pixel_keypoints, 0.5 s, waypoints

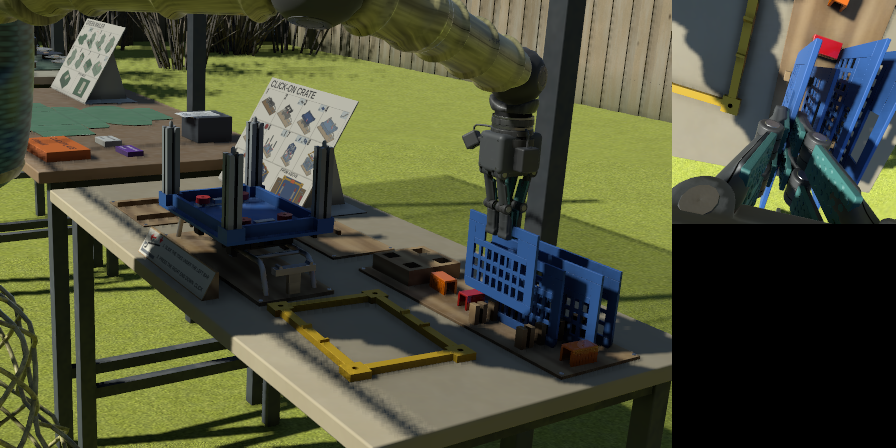R 260 2 1433, -4 96 26, 88 -9 47, 4. Base. Camera 562, 5 -96 -27

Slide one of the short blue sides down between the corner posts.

R591262547579373549591373543 B500500500
